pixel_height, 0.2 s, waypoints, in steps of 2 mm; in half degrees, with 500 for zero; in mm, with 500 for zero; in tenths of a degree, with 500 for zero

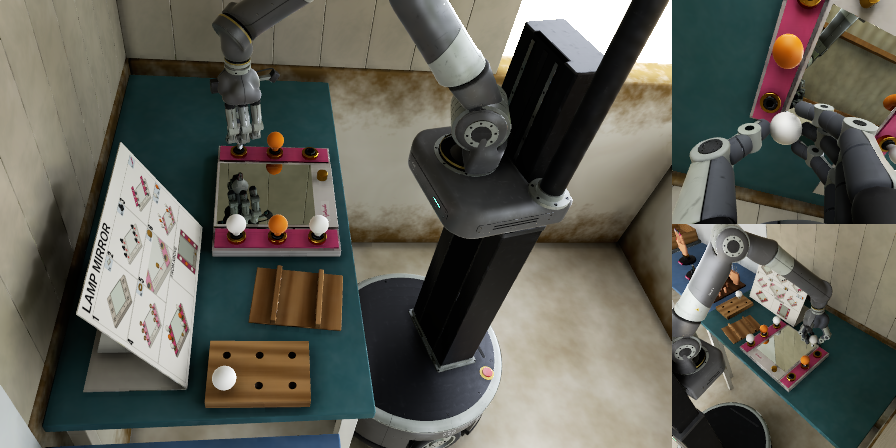R -142 946 1176, 0 100 0, 39 0 -92, 39, tips 0 -30 176, 30 22 176, 0 33 178, -30 22 177. Base. Camera 1923, 8 73 68, 99 -11 0

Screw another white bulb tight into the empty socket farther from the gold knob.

R237125482500477501485t500508499i500501500m500489497r500501500 B500500500
